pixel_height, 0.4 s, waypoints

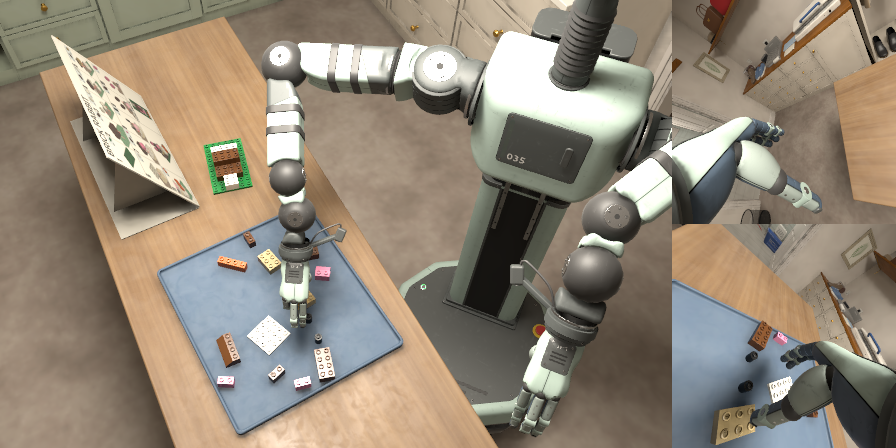R -65 1200 646, 0 100 0, -9 0 -100, 71, tips 13 -3 105, 20 81 106, 5 81 105, -8 34 55. L 268 890 345, 0 100 0, 41 0 91, 81, tips 13 10 103, 18 -89 104, 3 -89 105, -11 -90 102. Base. Camera 1280, 0 82 58, 100 0 0

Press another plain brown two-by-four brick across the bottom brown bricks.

R324355058501467500500t500500500i500500500m500499500r500500500 L527391390 B500500500
